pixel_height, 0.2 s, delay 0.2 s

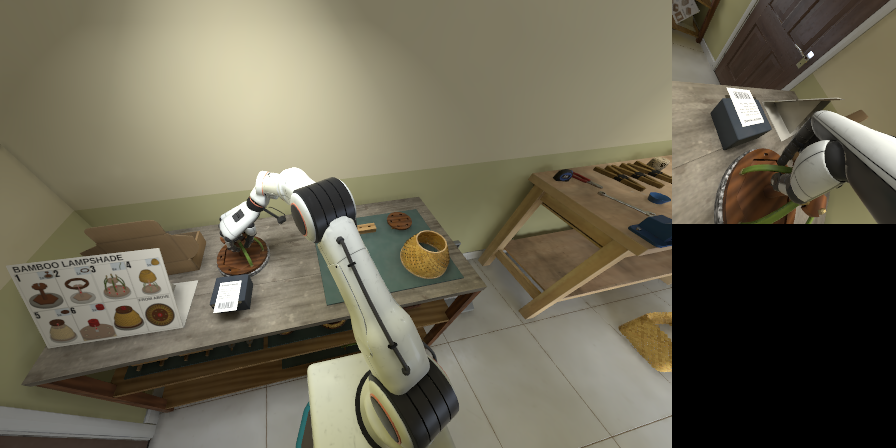R -368 686 559, -21 97 13, -78 -9 -63, 5, tips 21 48 177, 22 84 178, 9 64 89, -15 61 80, -32 59 74. Base. Camera 822, 0 71 71, 100 0 0

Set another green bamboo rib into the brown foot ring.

R240243152500500500501t500500500i500501500m500498511r501497509l501498507 B500500500
